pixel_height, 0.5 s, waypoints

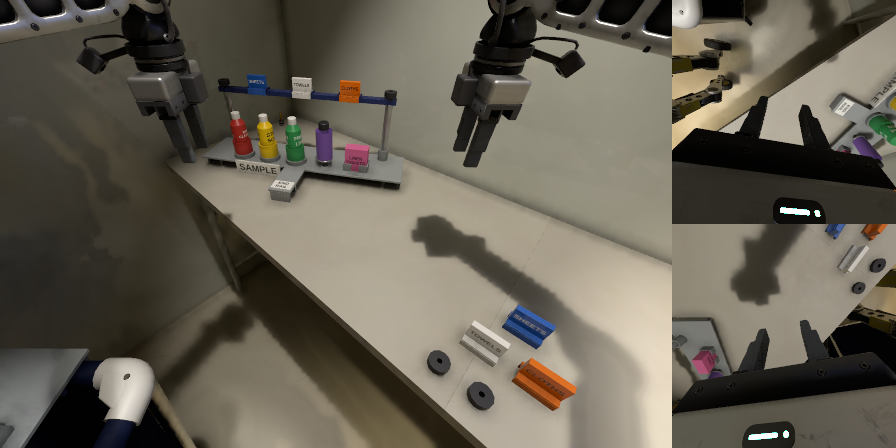R 218 209 413, 0 100 0, -2 0 -100, 44. L -241 209 426, 0 100 0, 2 0 100, 44. Base. Head 0 42. Camera 486, 0 67 74, 100 0 0

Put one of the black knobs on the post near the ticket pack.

R465151277500500500500 L194147278500500500500 B500500352
